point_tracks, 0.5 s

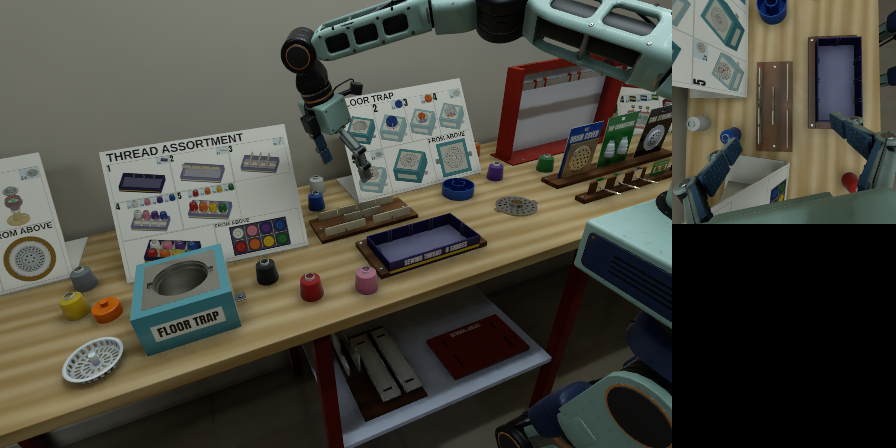R 24 -125 898, 32 71 63, 58 38 -72, 138. Base. Camera 1339, -8 -85 -52
0: (328.4, 124.2, 0.822)
1: (326.4, 160.2, 0.955)
2: (367.4, 179.3, 0.841)
base: (0.000, 0.000, 0.000)

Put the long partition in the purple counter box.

0: (348.1, 97.4, 0.894)
1: (340.3, 137.2, 1.021)
2: (367.9, 156.5, 0.896)
